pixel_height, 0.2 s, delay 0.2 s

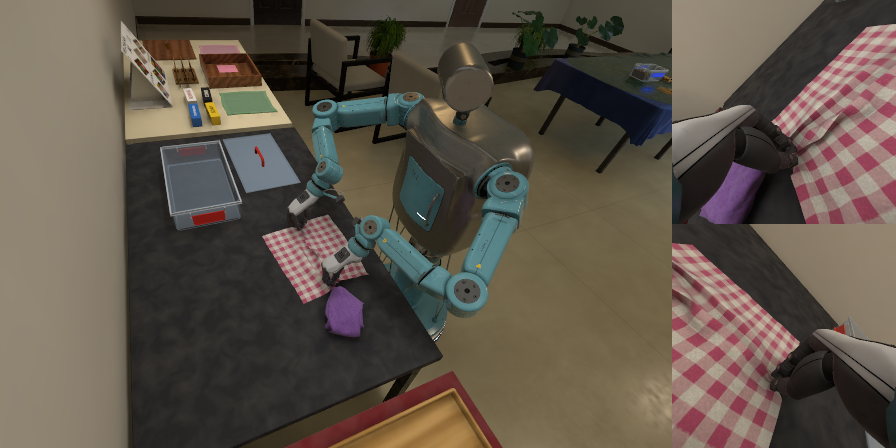R -29 834 836, 0 100 0, -87 0 -49, 0, tips 16 38 125, 22 49 125, 5 48 125. L 87 833 618, 0 100 0, 87 0 50, 0, tips 16 -39 125, 23 -52 126, 6 -48 126. Base. Camera 850, 8 69 72, 99 -12 0

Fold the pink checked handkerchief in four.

R297216062500500500500t502528488i497481491m500490495 L330270064500501500500t502470486i496518491m499510494 B500500500
